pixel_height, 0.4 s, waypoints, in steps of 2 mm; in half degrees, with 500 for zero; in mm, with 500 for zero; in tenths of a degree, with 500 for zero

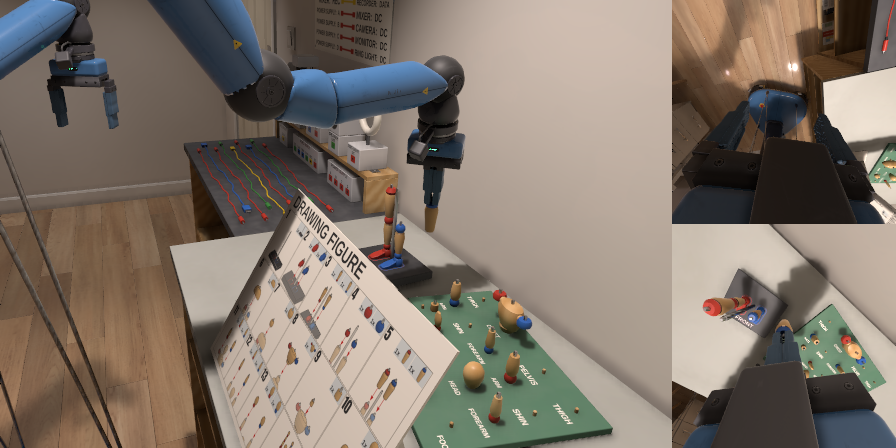R 193 350 920, 7 99 16, 95 -1 -32, 4. L -505 264 1070, 0 100 0, 100 0 -1, 94. Base. Camera 1325, 1 41 91, 100 -3 0

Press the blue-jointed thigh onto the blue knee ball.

R409184492500477501496 L087120531 B500500500
